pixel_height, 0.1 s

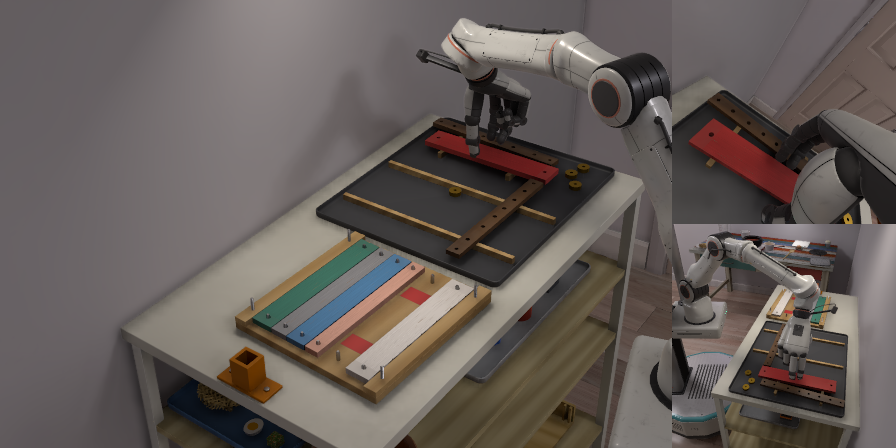R 274 1059 1890, -5 100 -5, 63 7 77, 65, tips 21 23 177, 34 109 178, 9 110 178, -14 57 94, -30 55 85. Base. Camera 1132, -2 55 83, 100 4 0

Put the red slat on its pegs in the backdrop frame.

R485141070501500500501t500500500i500500500m500500500r500500500l500500500
